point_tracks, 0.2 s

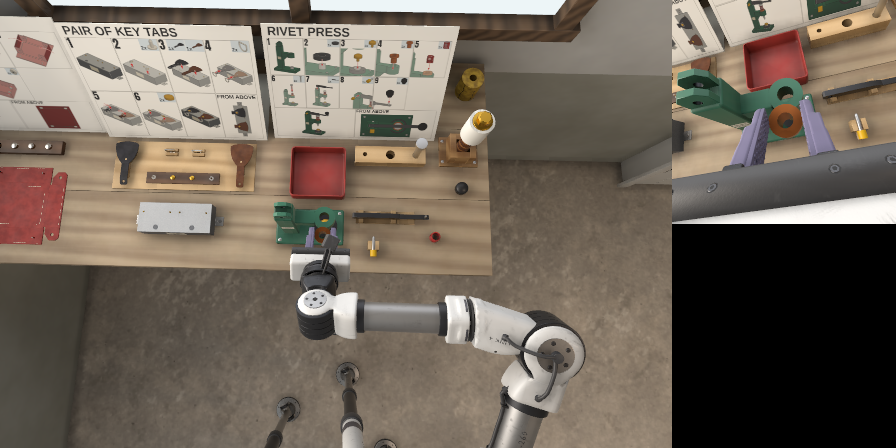R -28 22 886, 1 -57 82, 100 3 0, 34. Camera 1066, -1 -18 -98
0: (318.9, 271.8, 0.788)
1: (308.7, 233.1, 0.886)
2: (334.3, 233.8, 0.886)

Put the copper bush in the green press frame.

0: (318.9, 270.4, 0.788)
1: (316.7, 232.1, 0.886)
2: (326.3, 232.4, 0.886)
